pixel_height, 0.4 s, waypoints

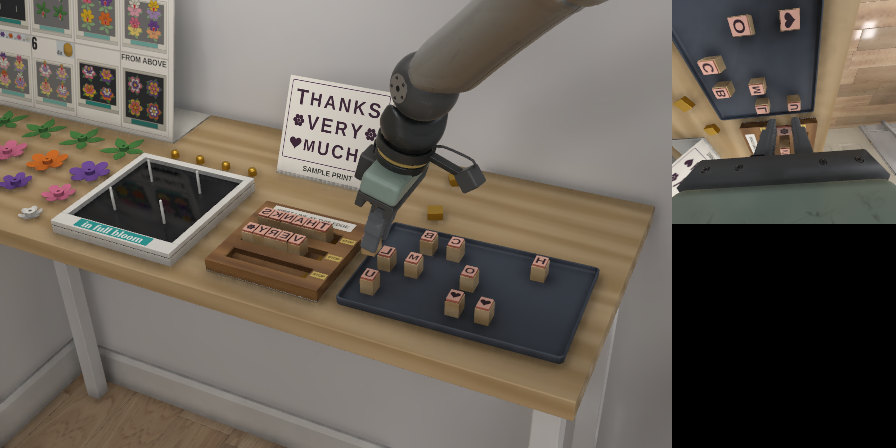R 24 628 934, -25 96 13, -45 0 -89, 21. Base. Camera 705, -2 55 84, 100 4 0

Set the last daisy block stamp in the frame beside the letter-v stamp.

R319224067500501501479 B500500500
